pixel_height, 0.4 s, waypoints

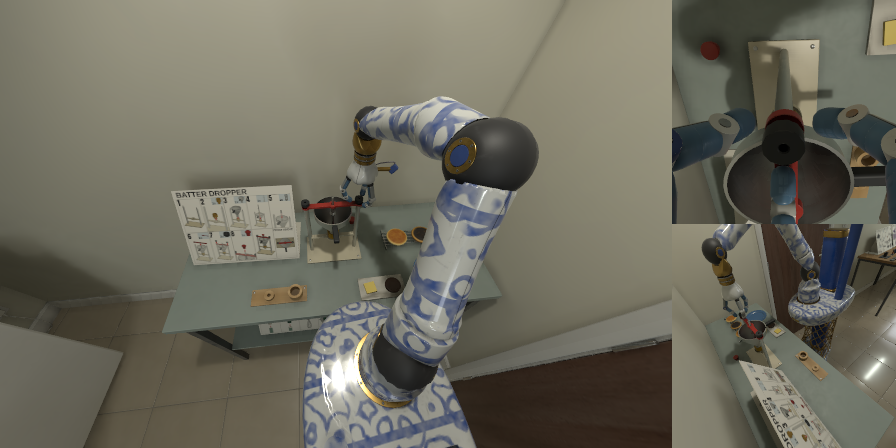R 76 518 524, -2 100 0, -44 -1 -90, 43, tips 0 -29 146, 25 15 146, -26 14 146. Base. Camera 805, 0 78 63, 100 0 0

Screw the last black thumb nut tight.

R358197287500490500498t500502500i499499500m502500500 B500500500
